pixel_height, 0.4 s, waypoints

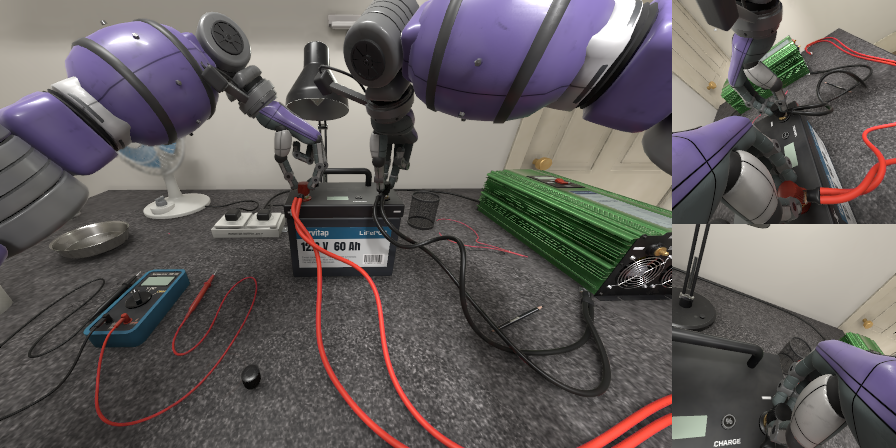R 92 136 414, 0 100 -1, 52 1 86, 15, tips 16 33 124, 23 62 124, 6 63 125, -10 42 56. L -63 133 412, 0 100 0, -98 0 -21, 15, tips 16 -32 124, 24 -61 125, 6 -61 125, -10 -43 56. Base. Head 0 29. Camera 346, 0 48 88, 100 0 0

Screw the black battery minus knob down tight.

R385182211500497500504t499499500i500501500m500502500r500499501 L303181213499497501504t499502500i500497500m500497500r500500500 B500500500
